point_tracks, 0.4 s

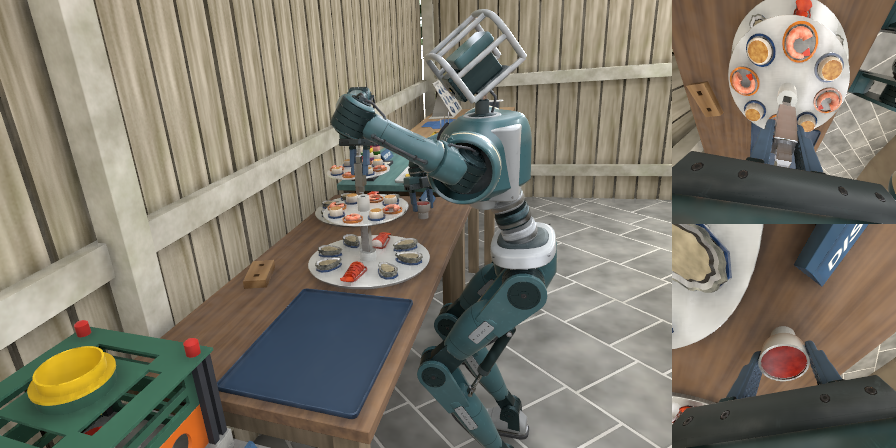R 329 -65 1871, 16 97 17, 92 -21 34, 57. L 70 -156 1458, 2 99 17, 90 6 -42, 26. Base. Camera 1446, -10 -93 -35
0: (417.7, 174.4, 1.851)
1: (413.2, 207.9, 1.858)
2: (430.7, 203.7, 1.884)
10: (358.4, 128.3, 1.438)
11: (365.9, 169.9, 1.448)
12: (351.6, 169.7, 1.468)
base: (0.000, 0.000, 0.000)

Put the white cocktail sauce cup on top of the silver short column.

0: (417.7, 174.3, 1.850)
1: (414.2, 207.6, 1.860)
2: (429.6, 203.9, 1.883)
10: (359.7, 131.0, 1.444)
11: (363.1, 172.3, 1.460)
12: (356.8, 172.2, 1.468)
